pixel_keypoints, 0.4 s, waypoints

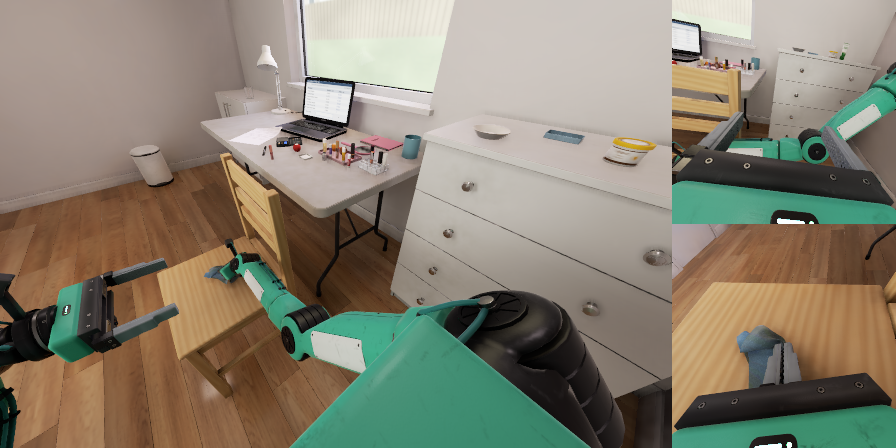R -451 178 922, -70 20 69, 52 -53 67, 2. L -300 108 389, 79 -32 53, 61 50 -61, 110. Camera 1178, 0 -79 -62

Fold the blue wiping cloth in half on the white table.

R406563489393567496396564487 L229648499333633500322557499
